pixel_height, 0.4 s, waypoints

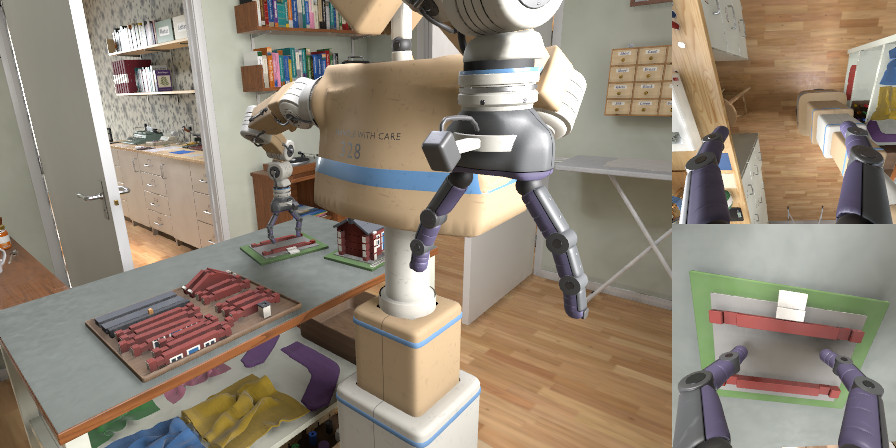R -203 520 1546, 0 100 0, -80 0 -60, 85, tips 0 -51 146, 0 50 146. L 127 176 382, 0 100 0, -71 0 71, 126, tips 0 75 146, 0 -74 147. Base. Camera 575, -2 30 95, 100 5 0

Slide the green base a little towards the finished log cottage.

R284238046500500500499t500501500i500500500 L487275399 B500500500
